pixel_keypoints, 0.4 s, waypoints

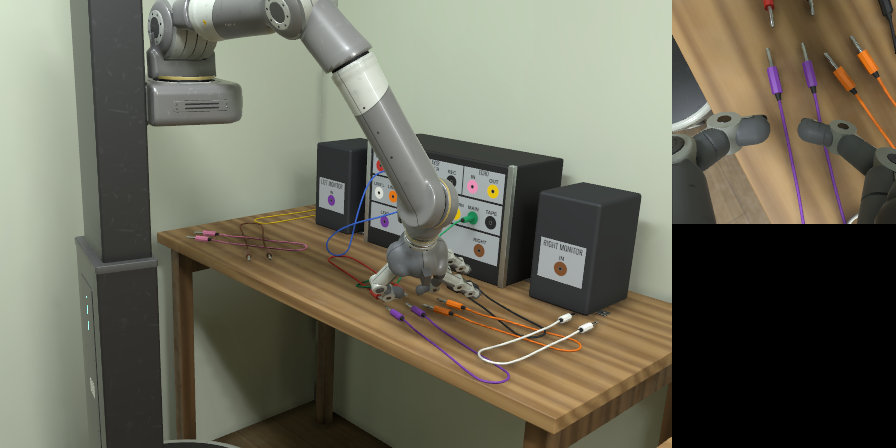R 146 138 1470, -3 63 78, 98 -13 15, 23, tips 0 -24 158, 30 124 157, 0 22 160, -30 125 157. Camera 599, 3 -96 -27

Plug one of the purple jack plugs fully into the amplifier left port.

R569586549552637546572633546t500500500i500500500m500500500r500500500
